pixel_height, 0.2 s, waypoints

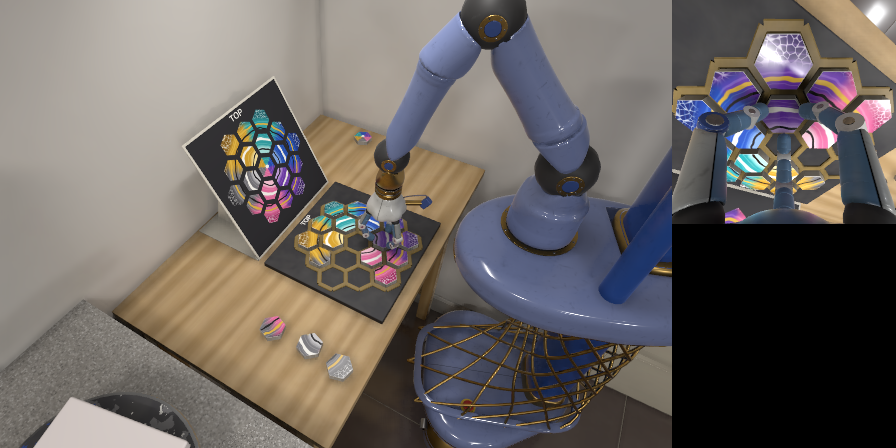R 108 850 736, 0 100 0, -51 0 -86, 41, tips 0 -29 147, 24 14 147, -24 14 147. Base. Camera 892, -1 74 67, 100 1 0

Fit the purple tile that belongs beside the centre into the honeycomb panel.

R383232053500500500506t500498500i502501500m499501500 B500500500
